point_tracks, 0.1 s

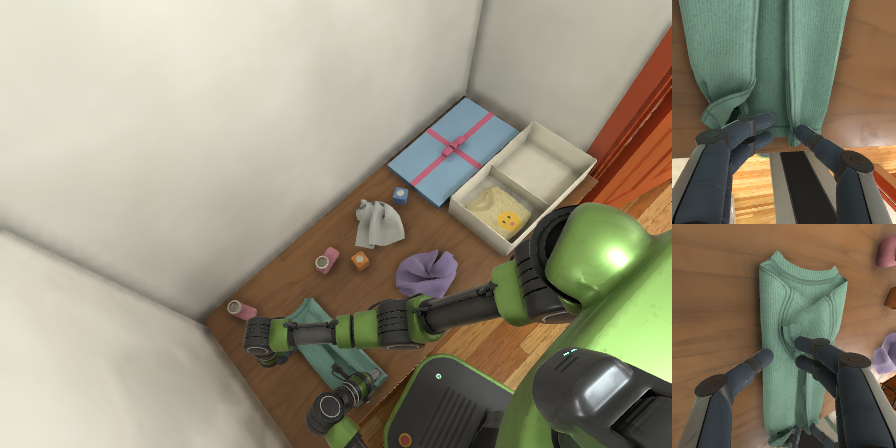R -116 351 1205, 47 8 88, 49 -85 -18, 23, tips 0 -20 146, 12 19 147, -12 20 147. L 88 449 1144, 29 29 91, 69 -72 1, 23, tips 0 20 145, 12 -19 146, -12 -19 146. Base. Camera 1257, -15 -43 -89
0: (271.0, 350.1, 1.099)
1: (292.3, 348.1, 1.209)
2: (299.2, 336.5, 1.201)
3: (0.000, -0.020, 0.146)
4: (0.012, 0.019, 0.147)
5: (-0.012, 0.020, 0.147)
10: (356.0, 387.1, 1.035)
11: (372.0, 378.4, 1.144)
12: (361.4, 389.5, 1.144)
13: (0.000, 0.020, 0.145)
14: (0.012, -0.019, 0.146)
15: (-0.012, -0.019, 0.146)
base: (0.000, 0.000, 0.000)

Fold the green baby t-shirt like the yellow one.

0: (274.2, 346.0, 1.071)
1: (290.4, 349.5, 1.181)
2: (299.1, 337.7, 1.179)
4: (0.012, 0.020, 0.146)
5: (-0.012, 0.020, 0.146)
10: (354.2, 388.1, 1.019)
11: (366.0, 383.8, 1.130)
12: (354.8, 395.2, 1.124)
13: (0.000, 0.021, 0.145)
14: (0.012, -0.020, 0.147)
15: (-0.012, -0.020, 0.147)
